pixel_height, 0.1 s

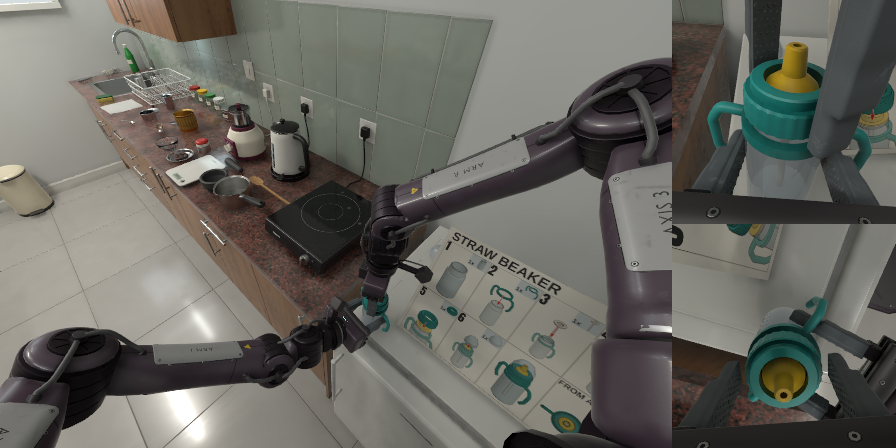R 97 580 357, 0 100 0, -37 0 -93, 70. L 94 633 354, 75 34 57, 61 -1 -79, 59. Base. Camera 699, 0 68 73, 100 0 0

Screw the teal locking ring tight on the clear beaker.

R375296119500448500500 L372309066500500500491
